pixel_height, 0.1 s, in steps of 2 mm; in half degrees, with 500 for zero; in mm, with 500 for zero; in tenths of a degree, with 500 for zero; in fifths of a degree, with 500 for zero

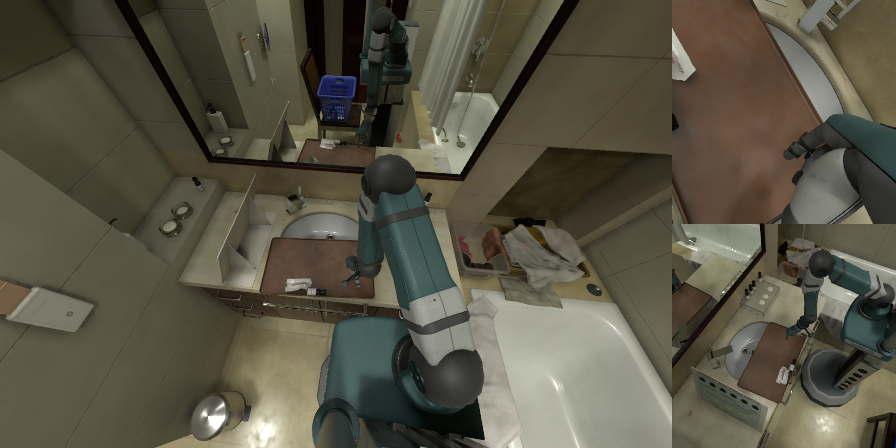R 73 886 360, 10 98 -18, -34 21 92, 59, tips 15 -2 125, 17 99 126, 6 44 90. Base. Head 8 55. Camera 1755, 0 82 57, 100 0 0

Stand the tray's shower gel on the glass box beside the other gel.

R352274434500500500512t500491498i499506498m501500486 B500500500 E500500
